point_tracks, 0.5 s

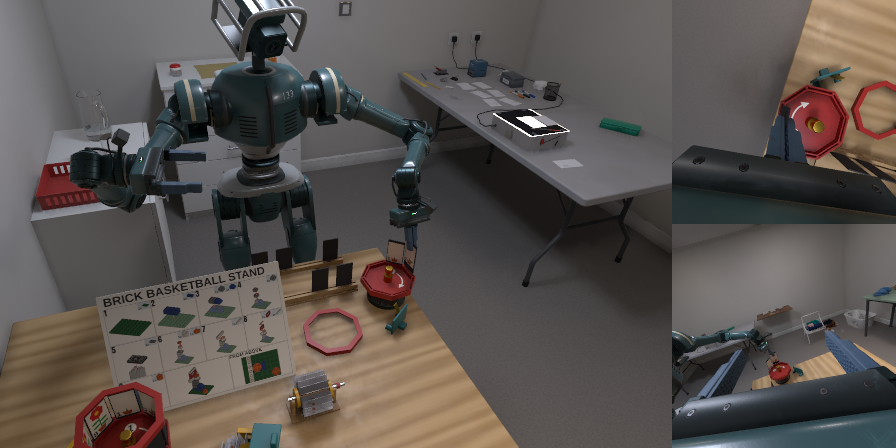R -281 -108 969, 98 -1 19, 15 61 -78, 110. L 225 65 1412, 11 95 31, -90 22 -37, 2. Base. Camera 1789, 3 -82 -57
0: (134.7, 169.3, 0.947)
1: (199.4, 154.4, 1.020)
2: (194.6, 187.7, 0.918)
10: (408.3, 206.3, 1.375)
11: (407.5, 245.8, 1.408)
12: (413.8, 244.1, 1.416)
base: (0.000, 0.000, 0.000)

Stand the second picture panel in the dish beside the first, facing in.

10: (408.4, 209.5, 1.382)
11: (408.0, 248.7, 1.415)
12: (413.6, 247.1, 1.422)
